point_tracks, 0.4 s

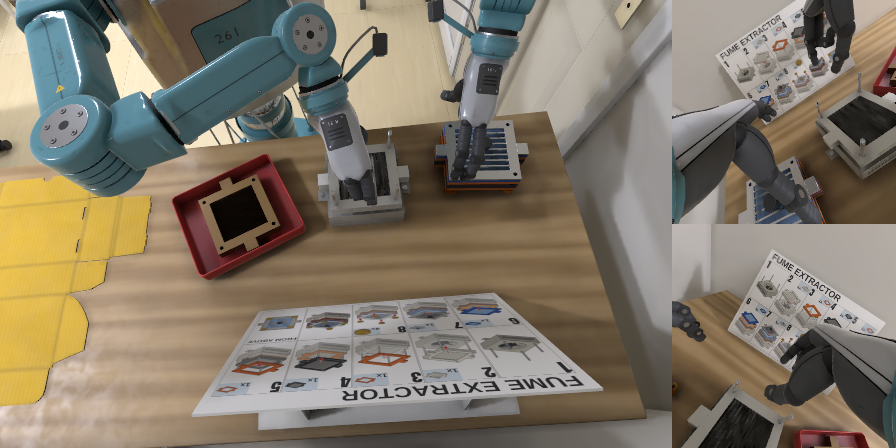R 50 -63 588, 34 36 87, 10 91 -41, 26, tips 15 18 124, 15 75 125, 7 44 74. L 188 -144 646, -15 38 91, -2 -92 38, 96, tips 15 32 111, 21 -125 111, 4 -126 112. Base. Camera 705, -9 -37 -92
0: (343.1, 137.8, 0.484)
1: (366.2, 168.2, 0.598)
2: (370.3, 194.4, 0.579)
3: (0.015, 0.018, 0.124)
4: (0.015, 0.075, 0.125)
5: (0.007, 0.044, 0.074)
10: (484.3, 85.3, 0.536)
11: (443.8, 107.7, 0.668)
12: (453.1, 166.4, 0.624)
13: (0.015, 0.032, 0.111)
14: (0.021, -0.125, 0.111)
15: (0.004, -0.126, 0.112)
base: (0.000, 0.000, 0.000)

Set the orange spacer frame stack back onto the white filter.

0: (385.1, 106.1, 0.535)
1: (407.5, 139.1, 0.644)
2: (410.4, 162.5, 0.625)
10: (555.2, 81.4, 0.550)
11: (495.0, 103.6, 0.679)
12: (506.8, 160.6, 0.634)
13: (0.016, 0.032, 0.111)
